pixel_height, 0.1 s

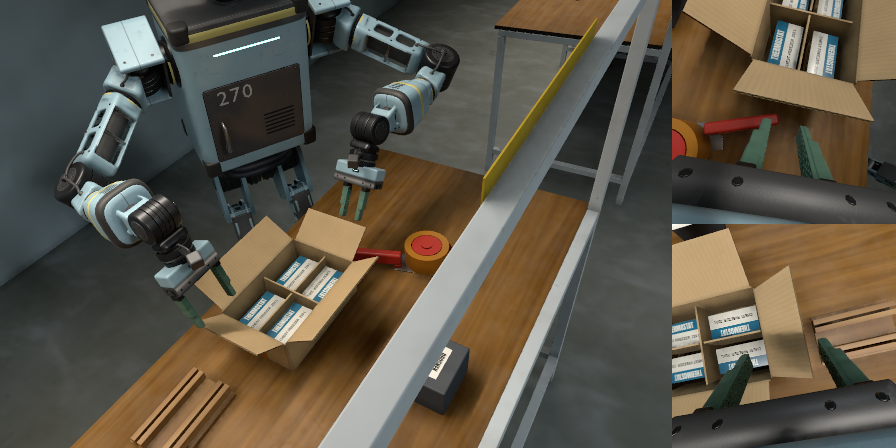R -318 780 697, 32 92 -20, -54 0 -84, 80. L -46 829 1009, -29 84 -46, -84 0 54, 32. Base. Camera 967, -6 65 76, 100 10 0

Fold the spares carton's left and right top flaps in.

R215309175500500500530 L344222128500500500468
